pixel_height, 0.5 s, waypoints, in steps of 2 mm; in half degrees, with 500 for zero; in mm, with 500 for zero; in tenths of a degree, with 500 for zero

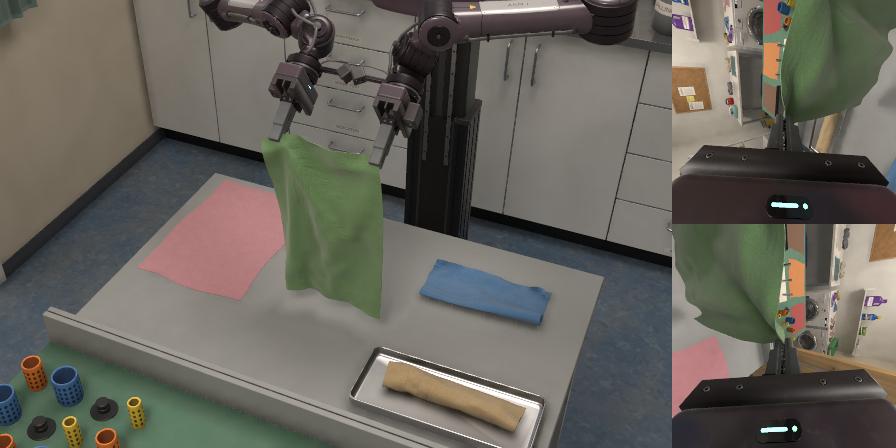R -117 848 1331, -34 56 -75, -23 -83 -51, 2. L 60 846 1248, -35 56 -75, 24 83 51, 2. Base. Camera 2069, -1 62 78, 100 1 0

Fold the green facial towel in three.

R272140608501500500498 L377166608500500500498 B500500500
